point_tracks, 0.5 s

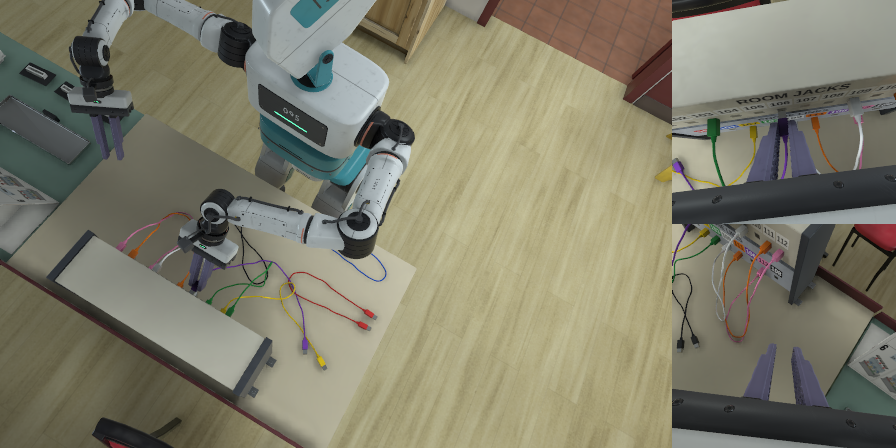R -575 -181 1153, -11 78 61, -99 -5 -12, 24. L -345 146 1114, -36 71 60, -86 -50 7, 14. Base. Camera 2099, 13 -37 -92
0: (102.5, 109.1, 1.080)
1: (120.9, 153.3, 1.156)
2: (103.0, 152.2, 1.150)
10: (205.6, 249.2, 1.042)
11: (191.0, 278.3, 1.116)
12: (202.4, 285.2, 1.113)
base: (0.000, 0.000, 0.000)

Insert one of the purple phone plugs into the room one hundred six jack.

0: (102.5, 109.0, 1.080)
1: (120.9, 153.3, 1.156)
2: (103.1, 152.1, 1.150)
10: (202.9, 252.5, 1.038)
11: (190.6, 283.0, 1.111)
12: (197.3, 287.1, 1.109)
